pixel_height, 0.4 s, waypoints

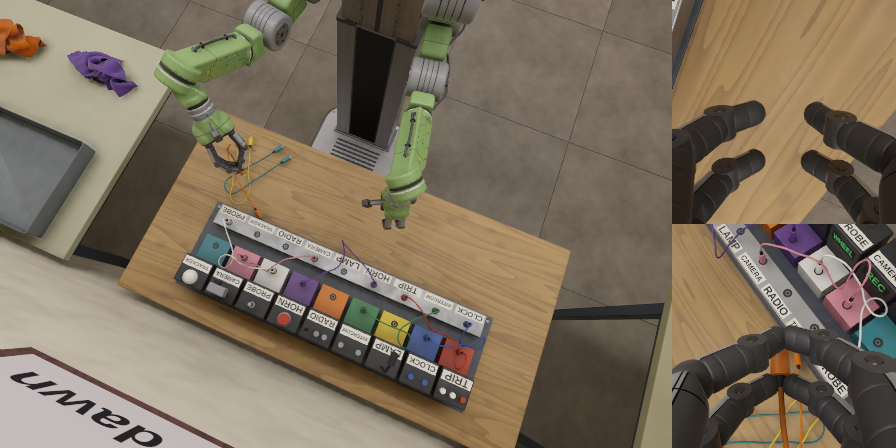R -256 921 391, 32 81 -49, -84 1 -54, 0, tips 18 -4 145, 18 5 146, -18 6 146, -18 -12 147. L 155 1071 303, 0 100 0, -8 0 100, 24, tips 18 20 147, 18 -20 146, -18 -20 146, -18 20 147. Base. Camera 1237, 0 97 25, 100 0 0

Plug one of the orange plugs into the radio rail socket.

R221152415498525499500t500524484i500464474m500463473r500540473 L389213167500500500501t500499499i500499500m500500500r500500500 B500500500
